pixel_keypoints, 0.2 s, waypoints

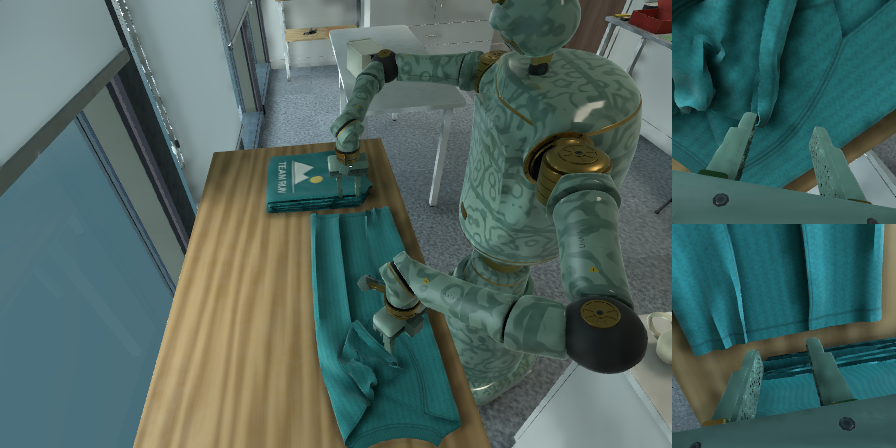R 39 -98 1148, 4 74 67, -99 11 -6, 40. L 135 245 811, 7 72 69, 77 -48 43, 48. Base. Camera 1617, -4 -74 -68

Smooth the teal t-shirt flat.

R511400500 L559631495570661496550688504 B500500500
